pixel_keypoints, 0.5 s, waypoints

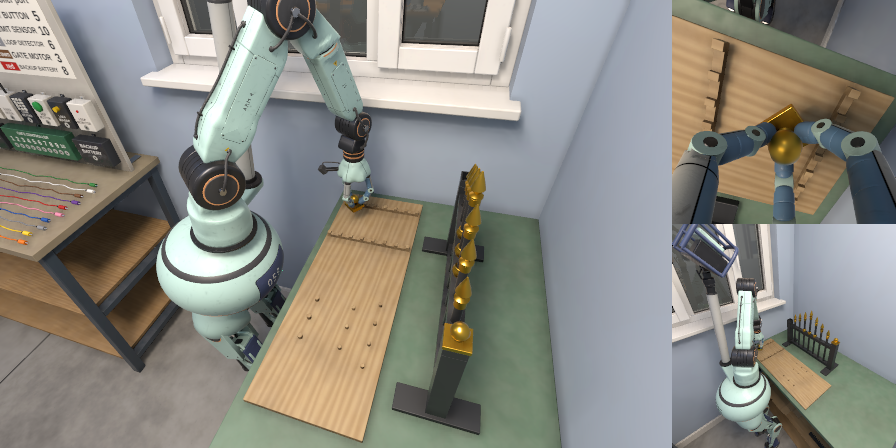R 57 -73 1125, 5 76 65, 50 -58 64, 20, tips 0 -17 146, 16 10 146, -16 9 146. Base. Camera 787, -5 -74 -67

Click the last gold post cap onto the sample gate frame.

R556376406548437412554433402t500515493i483488490m519489489 B500500500
